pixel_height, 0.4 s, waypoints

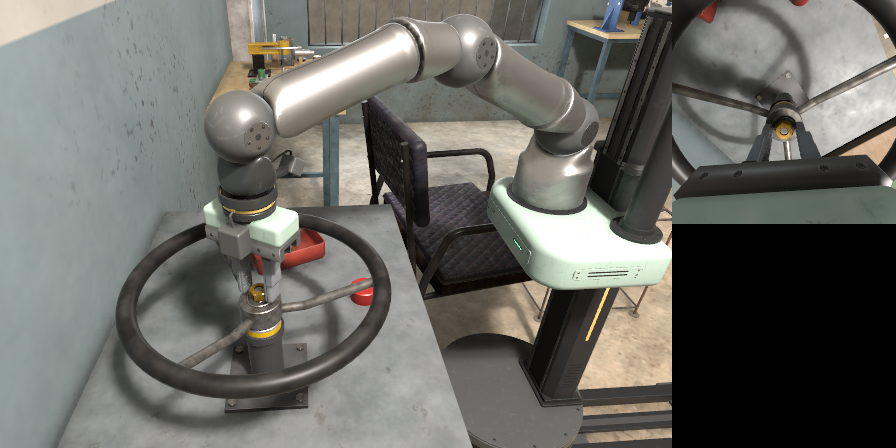R -103 405 479, 0 100 0, 89 0 -46, 33. Base. Camera 589, 0 54 84, 100 0 0

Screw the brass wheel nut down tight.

R258285184500402500500 B500500500
